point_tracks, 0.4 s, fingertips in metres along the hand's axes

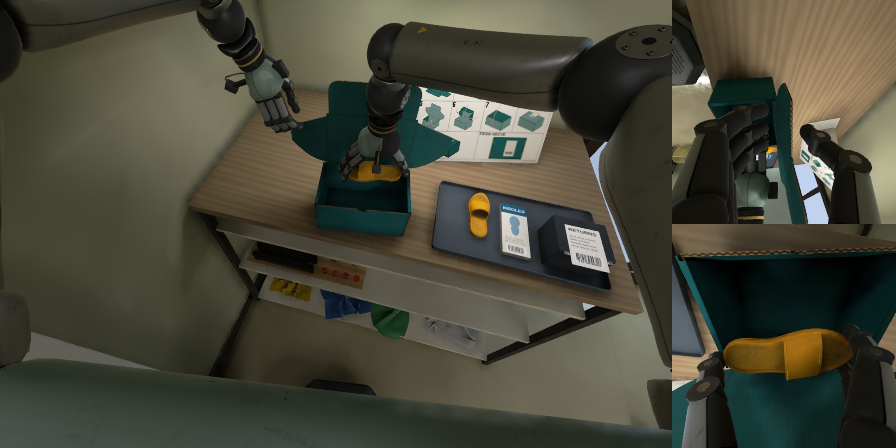R 96 -135 716, 1 44 90, -100 -6 4, 126, tips 0 -78 144, 23 73 147, 0 85 140, -23 72 147. L -103 -256 671, 39 41 83, 15 -91 38, 36, tips 0 28 145, 23 -26 147, 0 -26 147, -23 -26 147. Base. Head 6 54. Camera 1482, 0 -58 -82
0: (379.1, 135.7, 0.608)
1: (402.1, 171.0, 0.713)
2: (344.3, 168.1, 0.719)
3 thumb: (0.000, -0.078, 0.144)
4 index: (0.023, 0.073, 0.147)
5 middle: (0.000, 0.085, 0.140)
6 ring: (-0.023, 0.072, 0.147)
10: (260.9, 72.2, 0.572)
11: (293.9, 106.3, 0.682)
12: (288.9, 124.4, 0.660)
13 thumb: (0.000, 0.028, 0.145)
14 index: (0.023, -0.026, 0.147)
15 middle: (0.000, -0.026, 0.147)
16 ring: (-0.023, -0.026, 0.147)
base: (0.000, 0.000, 0.000)
head: (0.101, 0.951)

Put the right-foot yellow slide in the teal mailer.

0: (369.9, 134.1, 0.613)
1: (394.7, 170.1, 0.716)
2: (337.4, 165.3, 0.727)
3 thumb: (0.000, -0.072, 0.146)
4 index: (0.023, 0.071, 0.147)
5 middle: (0.000, 0.080, 0.142)
6 ring: (-0.023, 0.069, 0.148)
10: (260.8, 72.3, 0.571)
11: (293.8, 106.4, 0.681)
12: (288.8, 124.5, 0.660)
head: (0.098, 0.950)
